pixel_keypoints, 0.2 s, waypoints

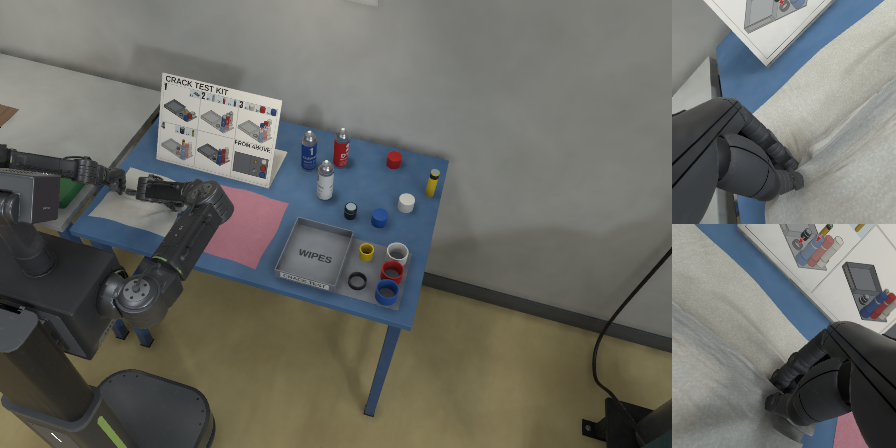R -534 -63 1743, -6 63 78, 30 -73 61, 0, tips 12 32 105, 19 42 106, 3 42 105, -11 38 103, -23 40 92. L -710 -112 1768, -5 63 78, -29 73 -61, 0, tips 12 -31 105, 15 -43 105, 3 -42 105, -10 -38 103, -23 -40 92. Base. Camera 1356, 6 -63 -78

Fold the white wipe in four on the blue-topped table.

R330433502335474502338467502t502517494i498491496m500496498r500500500l500500500 L277411502285453501288446501t503481492i502512495m501504498r500500500l500499500 B500500500
